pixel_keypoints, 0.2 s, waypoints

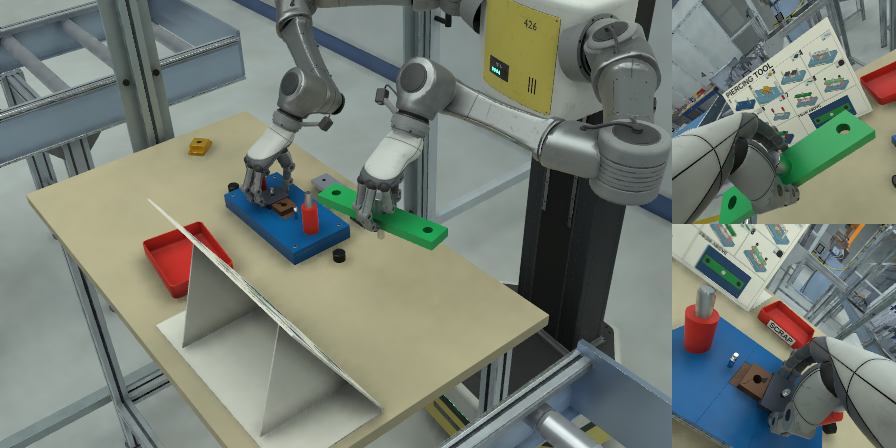R -135 -64 1679, 5 80 59, -80 39 -46, 49, tips 13 18 134, 26 82 135, 7 83 135, -11 43 68. L 77 -17 1349, 6 81 59, 63 -49 61, 41, tips 14 -21 134, 26 -78 135, 7 -79 135, -11 -47 60. Base. Camera 986, -5 -80 -59

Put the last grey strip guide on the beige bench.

R430378497446443496426457500t502527494i499488498m500486496r500500497 L542392499552472496536492503t502457484i497523493m498522492r500501500 B500500500
